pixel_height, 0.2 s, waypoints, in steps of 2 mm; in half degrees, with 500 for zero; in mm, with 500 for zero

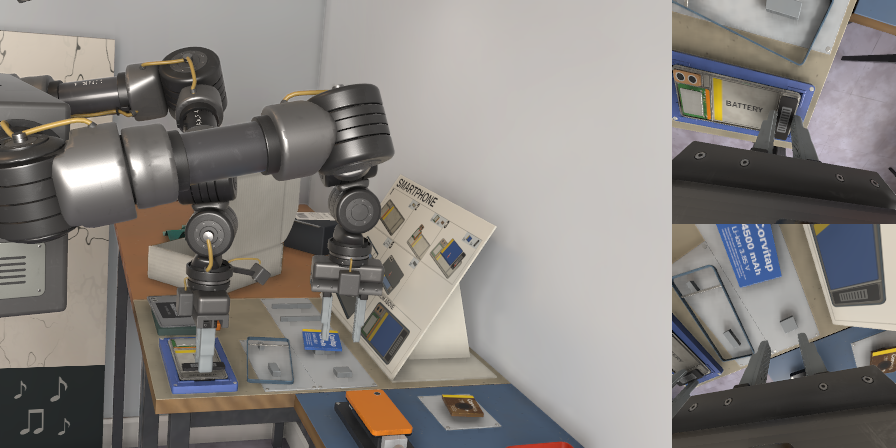R 53 490 1296, 0 100 0, 100 0 9, 39. L -154 526 1224, 0 100 0, 30 0 -95, 21. Camera 1366, 2 23 97, 100 -9 0

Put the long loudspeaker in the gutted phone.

R340332438 L203360419500500500497
